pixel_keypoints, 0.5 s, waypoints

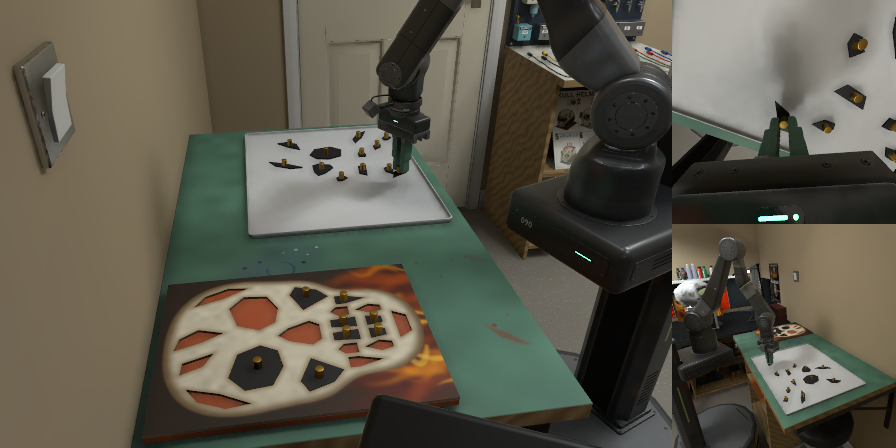R 141 -128 1235, 0 86 51, -61 -40 68, 10. Base. Camera 571, 0 -86 -51

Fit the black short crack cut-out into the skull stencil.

R540341409543427419534425408 B500500500
